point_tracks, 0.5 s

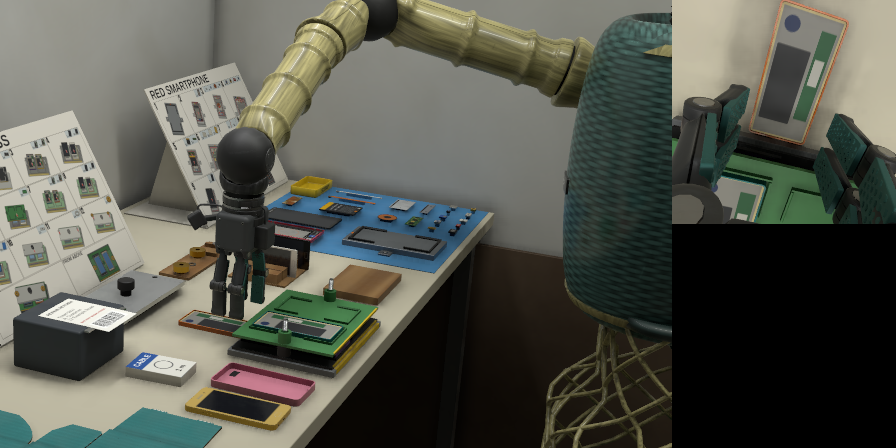R -152 117 1750, -7 95 30, 36 -26 90, 64. Base. Camera 1494, 7 -95 -30
0: (241.2, 225.0, 1.714)
1: (225.8, 306.8, 1.712)
2: (249.3, 289.8, 1.788)
base: (0.000, 0.000, 0.000)

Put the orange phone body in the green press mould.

0: (241.0, 241.2, 1.721)
1: (225.7, 322.6, 1.719)
2: (249.0, 304.9, 1.795)
